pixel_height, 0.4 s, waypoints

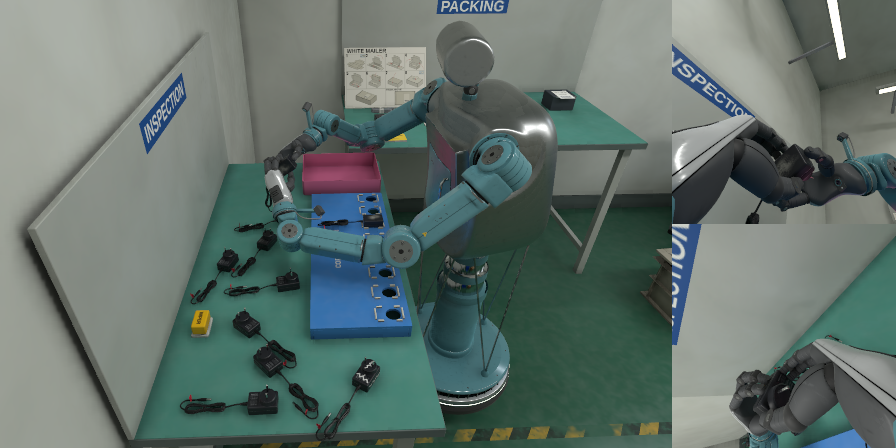R -146 589 1148, -12 -1 -99, -79 61 9, 56, tips 15 10 125, 21 81 126, 4 81 126. L -144 590 1127, 11 1 99, 59 80 -7, 33, tips 15 -23 124, 21 -71 125, 4 -72 125. Base. Camera 838, 0 57 82, 100 0 0

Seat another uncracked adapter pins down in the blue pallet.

R284162251500500500507t500495500i500505500m500505500 L284166251500500500485t502473491i500519495m500511497
